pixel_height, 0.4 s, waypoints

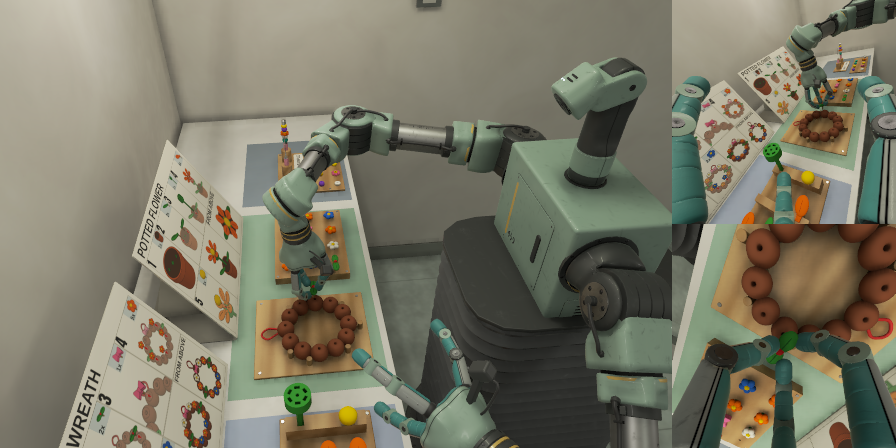R -65 792 755, 14 99 2, -98 14 -11, 19, tips 0 -13 147, 18 10 146, -16 9 145. L 72 578 401, -59 7 80, 77 -23 59, 142, tips 0 82 147, 71 -41 147, -71 -41 147. Base. Camera 871, -1 63 77, 100 1 0

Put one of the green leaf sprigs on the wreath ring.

R311286076509500497485t500506497i496495498m499497500 L395365294500500500500 B500500500
